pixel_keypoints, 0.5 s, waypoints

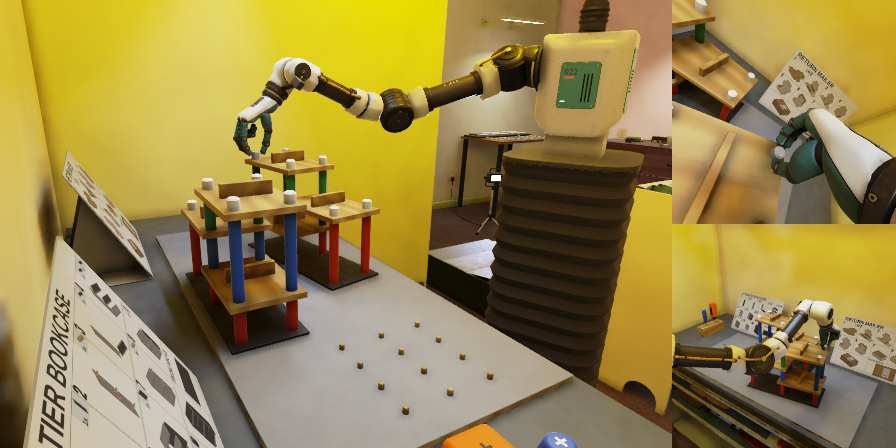R -212 -196 1192, -1 96 30, -88 13 -46, 25, tips 15 27 124, 24 67 125, 6 67 125, -10 40 66, -21 39 60. Base. Camera 450, 1 -96 -30

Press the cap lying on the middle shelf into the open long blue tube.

R417323502423392497416393507t500506500i500491500m500492500r500500500l500500500 B500500500
